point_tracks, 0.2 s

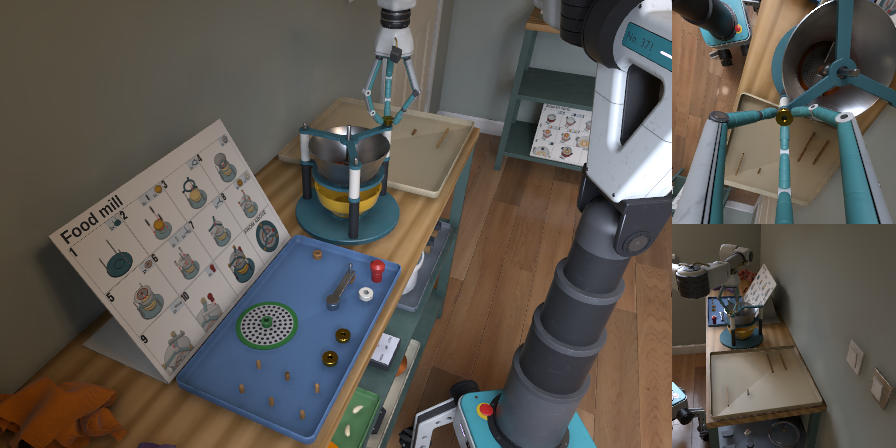R 117 -239 1131, 0 79 61, -85 -32 42, 22, tips 0 -18 198, 16 9 198, -14 9 198. Base. Camera 717, 1 -79 -61
0: (390.9, 64.5, 1.057)
1: (395.6, 119.2, 1.122)
2: (378.8, 114.8, 1.139)
3: (0.000, -0.018, 0.198)
4: (0.016, 0.009, 0.198)
5: (-0.014, 0.009, 0.198)
base: (0.000, 0.000, 0.000)

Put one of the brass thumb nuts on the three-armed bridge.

0: (391.2, 64.2, 1.057)
1: (389.6, 119.5, 1.119)
2: (385.2, 114.3, 1.140)
3: (0.000, -0.014, 0.197)
4: (0.007, 0.005, 0.195)
5: (-0.006, 0.005, 0.195)
